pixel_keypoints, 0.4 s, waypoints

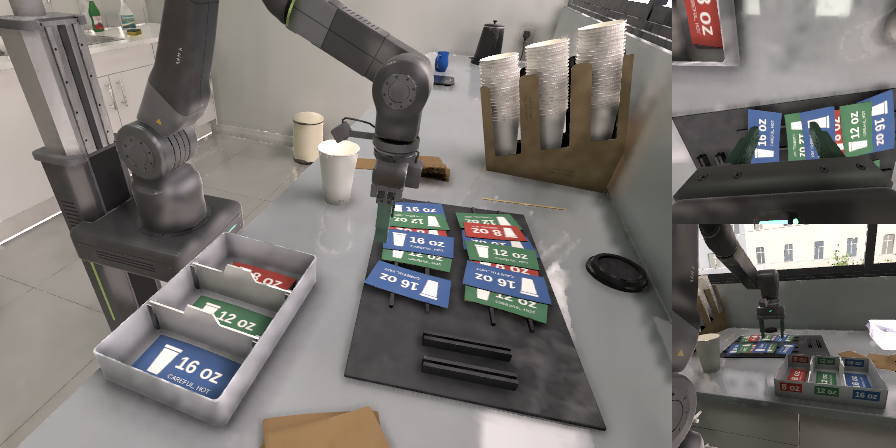R 84 -4 652, -4 84 55, 25 -52 82, 72. Base. Camera 448, 4 -83 -55

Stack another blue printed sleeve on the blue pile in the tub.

R620404572607515572604477560 B500500500
